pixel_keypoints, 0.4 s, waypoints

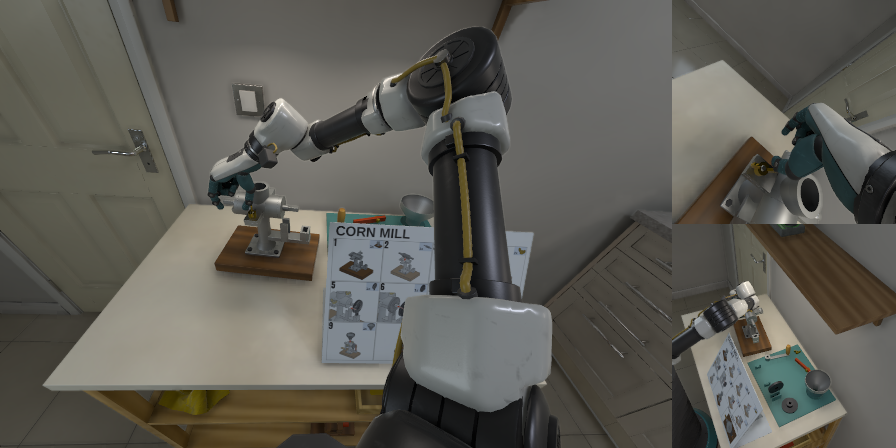R -239 -44 559, -18 75 63, -98 -5 -21, 23, tips 13 22 124, 15 76 125, 6 43 74, -10 41 66, -22 39 59. Base. Head -52 34. Camera 549, 8 -78 -62

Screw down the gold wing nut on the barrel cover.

R393399502409471503387470501t500493501i500500500m500500500r500500500l501500500 B500500500
